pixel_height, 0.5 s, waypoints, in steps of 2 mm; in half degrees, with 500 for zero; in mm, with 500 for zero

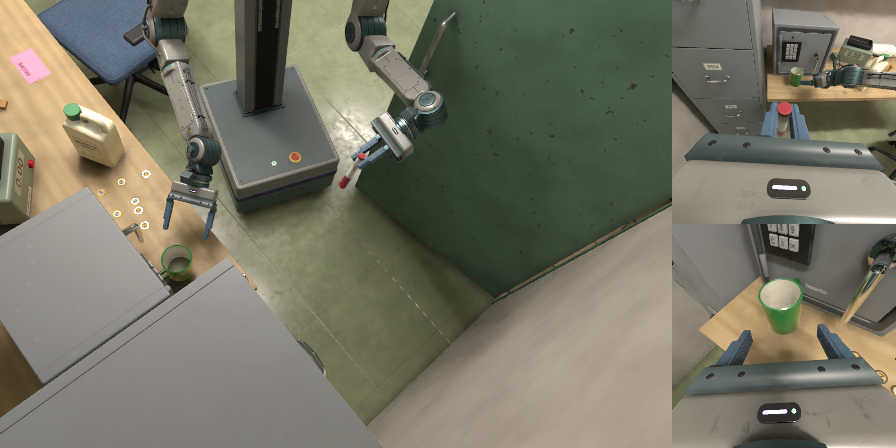R -189 1282 504, -17 53 -83, -98 0 20, 94. L 226 1054 619, -77 39 -51, -55 0 83, 16. Camera 2057, 15 91 39, 99 -16 0

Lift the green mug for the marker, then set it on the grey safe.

R181247379 L358159502500500500495
